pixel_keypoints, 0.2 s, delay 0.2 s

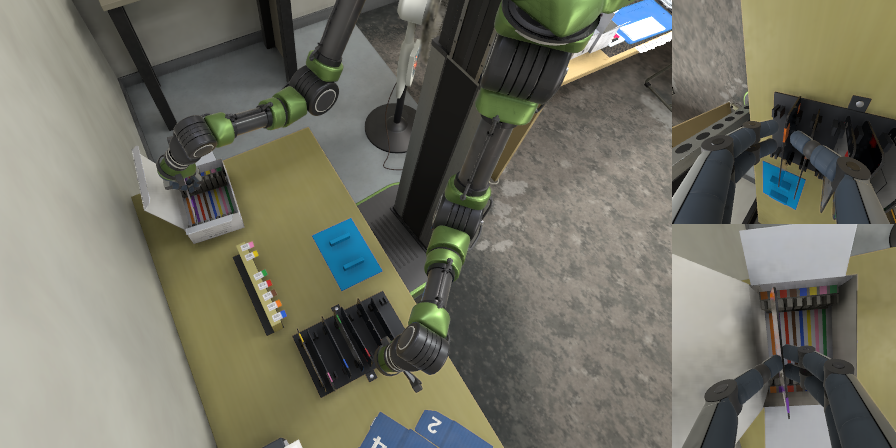R -401 -103 1194, -9 32 95, 93 -31 19, 0, tips 0 -8 144, 12 5 146, -12 5 146. L 147 289 1045, 21 9 97, -83 54 13, 13, tips 0 16 146, 12 -14 146, -12 -14 146. Base. Camera 1963, 0 -46 -89

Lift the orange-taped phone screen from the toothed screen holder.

R342423526350454522357451522t500517492i500484492m500483491 L556698520556687517565679518t500495500i500504500m500504500 B500500500
